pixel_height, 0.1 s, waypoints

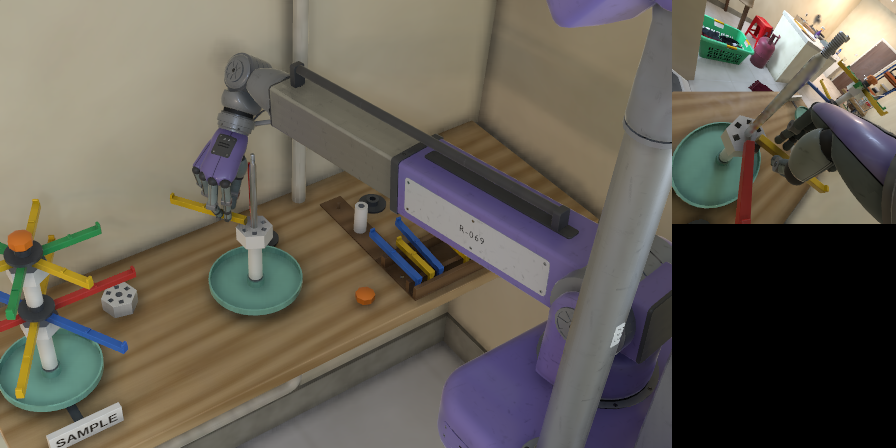R -149 1128 1304, -3 100 -5, -38 -6 -92, 16, tips 15 32 122, 24 64 123, 7 63 123, -7 29 65, -17 31 56. Base. Camera 1297, 2 66 75, 100 -3 0

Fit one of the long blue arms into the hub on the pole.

R247183196513508492501t500499500i500499500m500501500r499502509l499501509 B500500500
